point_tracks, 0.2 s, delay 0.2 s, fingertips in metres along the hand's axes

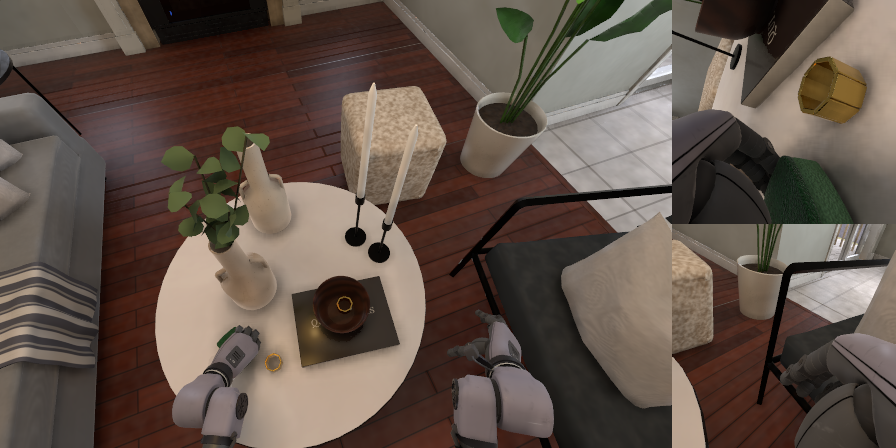R 300 250 668, -26 23 94, 75 -56 35, 96, tips 15 -12 123, 26 105 124, 5 106 125, -16 106 122, -40 102 103. L -254 335 801, -33 16 93, -71 61 -36, 42, tips 14 -12 125, 22 -67 124, 5 -70 126, -13 -68 122, -32 -66 110. Base. Camera 877, 0 -51 -86
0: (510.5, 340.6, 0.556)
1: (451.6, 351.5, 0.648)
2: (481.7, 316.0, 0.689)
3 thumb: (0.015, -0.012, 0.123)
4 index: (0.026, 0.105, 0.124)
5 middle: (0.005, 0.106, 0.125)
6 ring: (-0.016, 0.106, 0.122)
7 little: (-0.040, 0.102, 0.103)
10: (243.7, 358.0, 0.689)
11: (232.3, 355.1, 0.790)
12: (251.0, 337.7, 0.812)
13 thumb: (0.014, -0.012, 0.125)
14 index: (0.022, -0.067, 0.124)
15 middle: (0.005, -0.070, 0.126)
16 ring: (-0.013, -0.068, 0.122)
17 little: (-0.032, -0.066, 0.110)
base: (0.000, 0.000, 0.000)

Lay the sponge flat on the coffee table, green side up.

0: (511.2, 340.7, 0.556)
1: (452.2, 351.6, 0.648)
2: (482.3, 316.0, 0.688)
10: (239.2, 355.8, 0.678)
11: (230.4, 351.4, 0.780)
12: (245.5, 337.6, 0.798)
13 thumb: (0.015, -0.022, 0.124)
14 index: (0.023, -0.071, 0.125)
15 middle: (0.005, -0.070, 0.125)
16 ring: (-0.012, -0.065, 0.121)
